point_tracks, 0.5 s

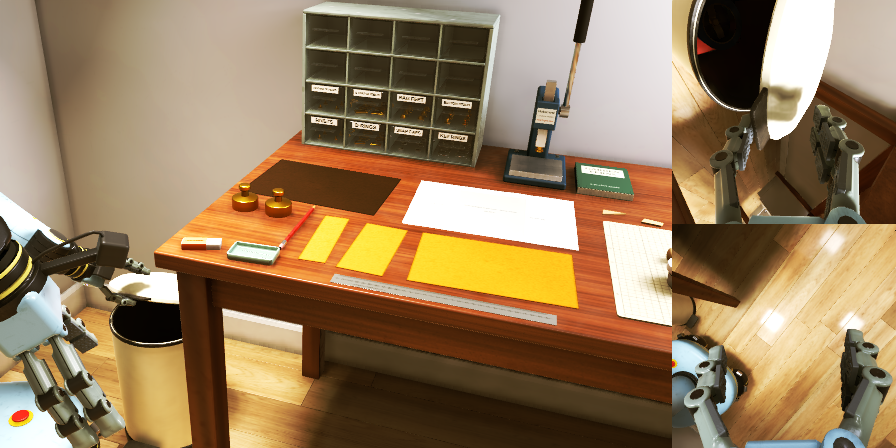R -232 160 613, 31 74 60, 39 48 -79, 104. L -440 138 1393, 50 38 78, 24 -92 30, 58. Camera 1229, 3 -90 -44
0: (20.3, 306.2, 0.541)
1: (89.4, 347.5, 0.662)
2: (101.8, 435.4, 0.564)
10: (91.4, 267.9, 1.300)
11: (140.9, 269.0, 1.404)
12: (129.2, 302.6, 1.381)

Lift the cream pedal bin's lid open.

0: (20.3, 306.4, 0.541)
1: (89.4, 347.7, 0.662)
2: (101.7, 435.5, 0.564)
10: (121.1, 210.6, 1.307)
11: (152.9, 220.8, 1.426)
12: (142.4, 247.4, 1.402)
